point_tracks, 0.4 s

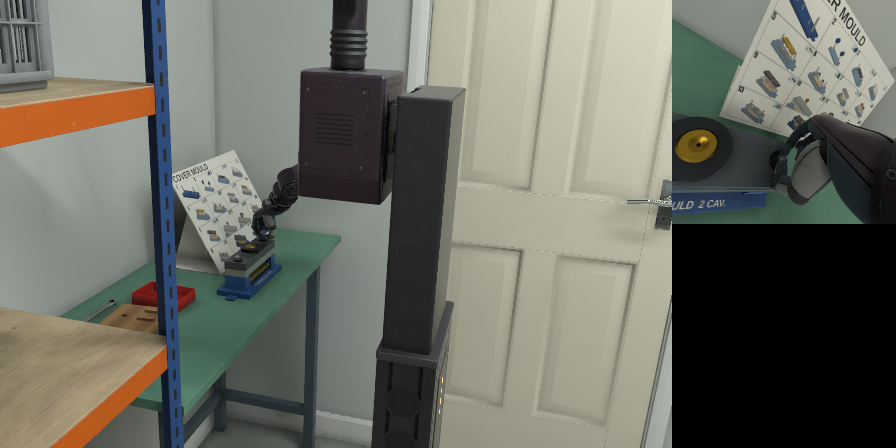R -200 42 1772, -2 96 29, -71 -22 67, 3, tips 14 28 89, 16 50 92, 6 38 53, -9 35 47, -18 35 43. Base. Camera 663, 4 -95 -30
0: (262.6, 196.3, 1.738)
1: (265.5, 239.1, 1.764)
2: (260.3, 237.2, 1.780)
3: (0.014, 0.028, 0.089)
4: (0.016, 0.050, 0.092)
5: (0.006, 0.038, 0.053)
6: (-0.009, 0.035, 0.047)
7: (-0.018, 0.035, 0.043)
base: (0.000, 0.000, 0.000)

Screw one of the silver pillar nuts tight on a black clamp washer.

0: (262.9, 196.6, 1.735)
1: (263.8, 239.7, 1.760)
2: (262.2, 237.1, 1.781)
3: (0.014, 0.027, 0.089)
4: (0.016, 0.051, 0.092)
5: (0.006, 0.037, 0.053)
6: (-0.009, 0.036, 0.047)
